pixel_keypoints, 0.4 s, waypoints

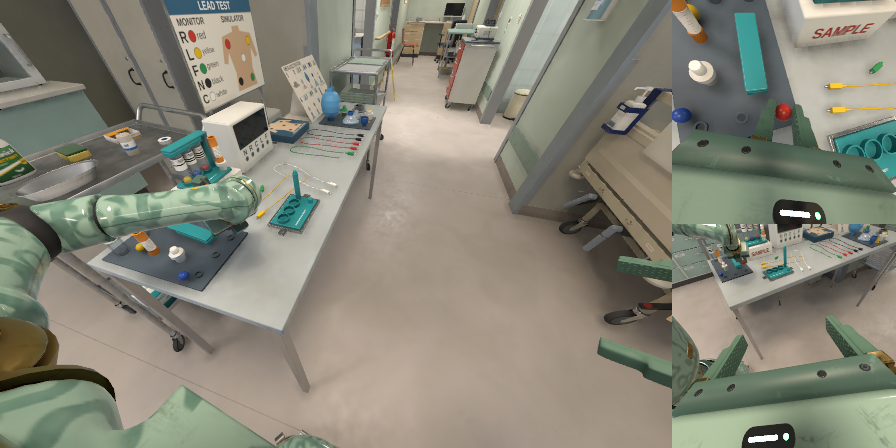R 318 89 246, -61 -14 78, 66 -63 40, 110. L -291 0 601, -49 23 84, 67 -52 53, 23. Base. Camera 492, 0 -71 -70

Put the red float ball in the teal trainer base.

R931731502 L422459567427473564415478582 B500500500
